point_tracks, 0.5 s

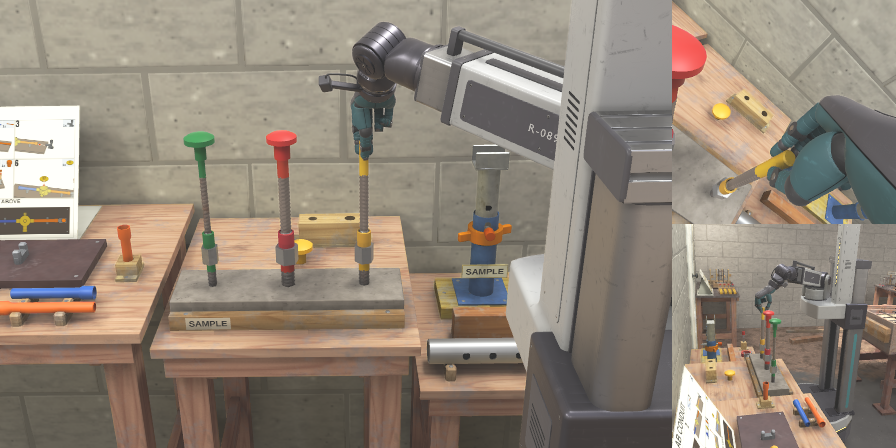R 49 -133 1404, 2 91 42, -7 -42 90, 7, tips 15 34 122, 23 56 122, 4 54 122, -8 28 68, -17 30 59. Base. Camera 1566, -2 -90 -43
0: (362.5, 82.3, 1.353)
1: (363.5, 150.9, 1.391)
2: (362.0, 145.9, 1.416)
3: (0.015, 0.034, 0.122)
4: (0.023, 0.056, 0.122)
5: (0.004, 0.054, 0.122)
6: (-0.008, 0.028, 0.068)
7: (-0.017, 0.030, 0.059)
base: (0.000, 0.000, 0.000)

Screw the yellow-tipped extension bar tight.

0: (361.2, 81.6, 1.352)
1: (358.5, 149.2, 1.397)
2: (365.7, 146.1, 1.410)
3: (0.018, 0.058, 0.110)
4: (0.021, 0.044, 0.117)
5: (0.005, 0.043, 0.116)
6: (-0.008, 0.028, 0.064)
7: (-0.016, 0.031, 0.058)
